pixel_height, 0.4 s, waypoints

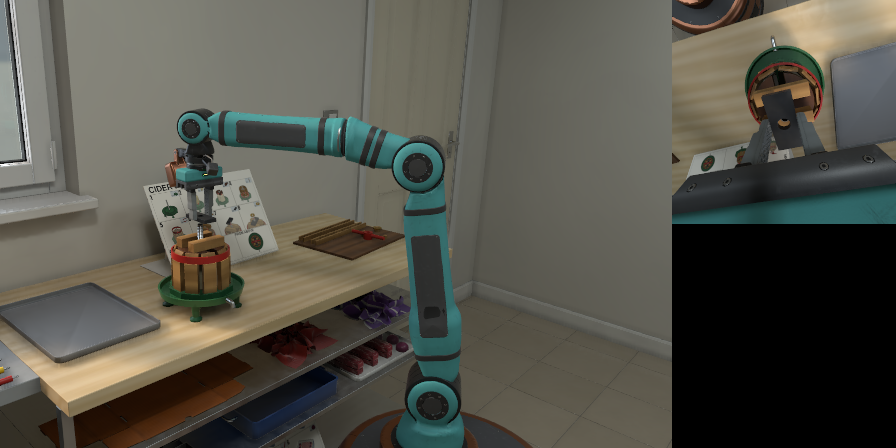R -333 414 1464, 0 100 0, -68 0 -73, 36. Base. Camera 671, 1 28 96, 100 -4 0

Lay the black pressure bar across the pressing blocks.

R199220236500500501490
